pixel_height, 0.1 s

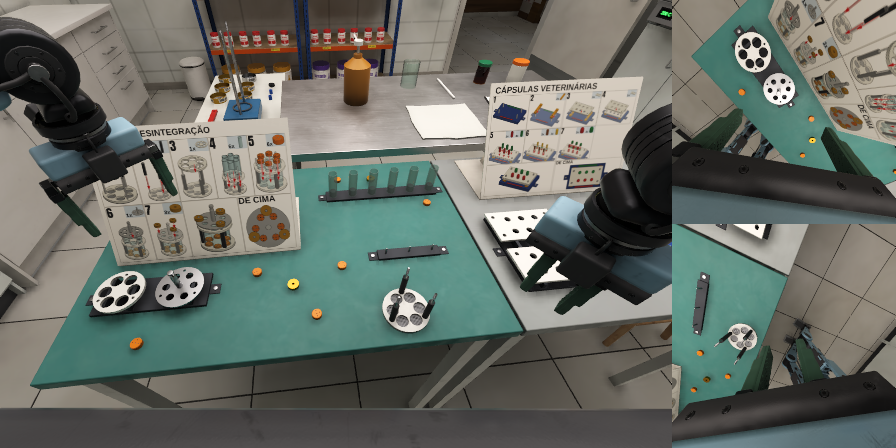R 276 338 193, 0 100 1, 67 1 -74, 34. L -318 314 331, 1 100 0, 67 -1 74, 110. Base. Head 0 47. Camera 561, 0 73 68, 100 0 0

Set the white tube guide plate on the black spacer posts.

R578292238499500500500 L126223211500483500500 B500500500
